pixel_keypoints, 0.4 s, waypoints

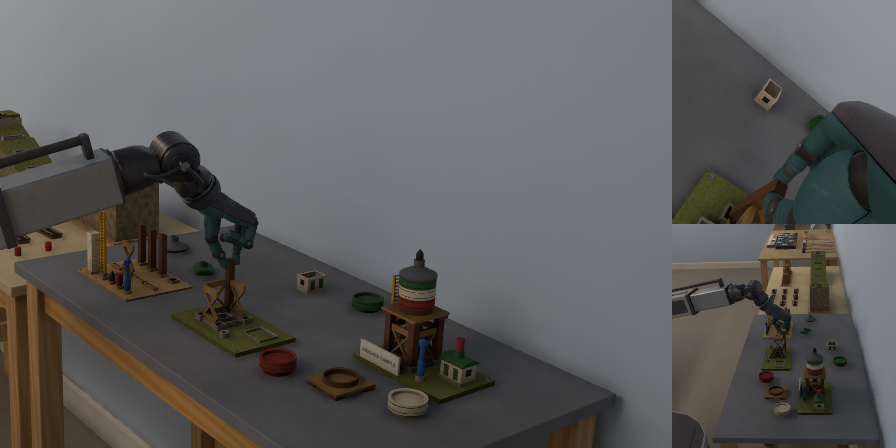R -183 61 1778, -3 95 31, 80 -16 58, 0, tips 15 39 121, 16 60 122, 7 32 71, -8 29 65, -17 31 57. Base. Camera 678, 5 -96 -28

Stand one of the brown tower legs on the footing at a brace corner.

R393462502388563502398560502t502513495i502487496m500500500r500500499l501499501
